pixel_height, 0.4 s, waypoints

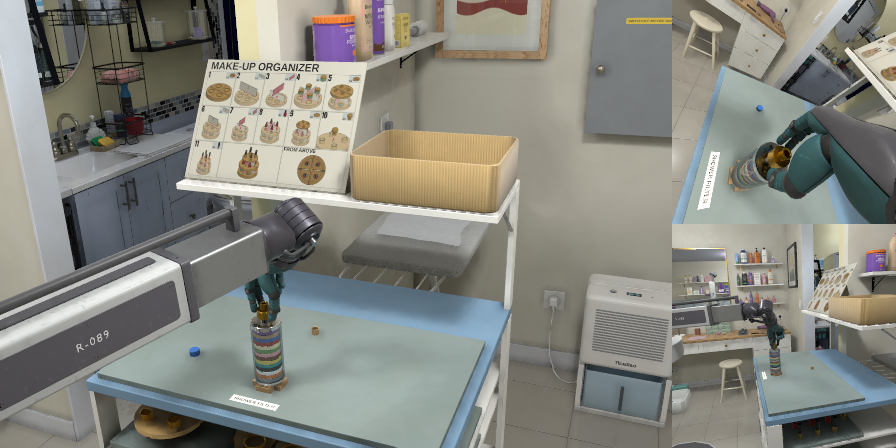R -156 596 1143, 0 100 0, -58 0 81, 36, tips 15 22 122, 24 73 123, 6 73 123, -8 31 79, -18 32 70. Base. Camera 775, -1 35 94, 100 4 0

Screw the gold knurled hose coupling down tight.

R264308179500500500486t500506500i500492500m500494500r500500499l500500501 B500500500
